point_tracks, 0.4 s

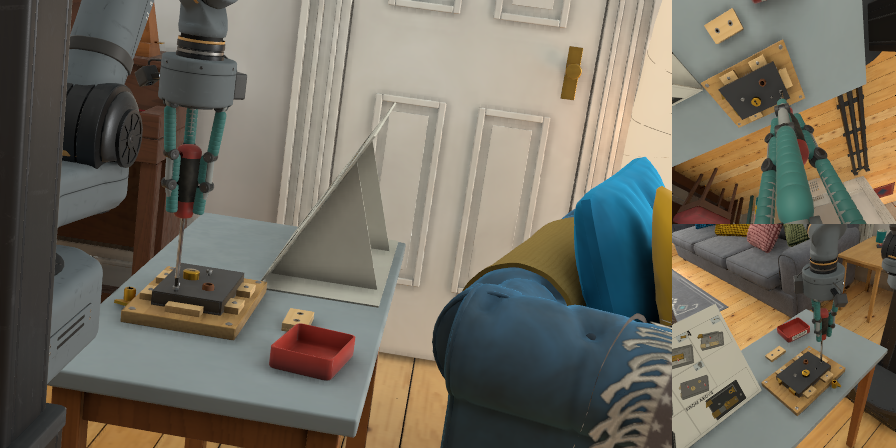R -206 -31 1518, -13 96 23, 19 26 -95, 28. Camera 529, 12 -96 -24
0: (193.1, 114.1, 1.490)
1: (183.4, 196.4, 1.541)
2: (185.4, 204.7, 1.495)

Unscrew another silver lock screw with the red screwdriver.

0: (191.9, 116.8, 1.492)
1: (177.2, 201.6, 1.524)
2: (189.9, 204.5, 1.516)
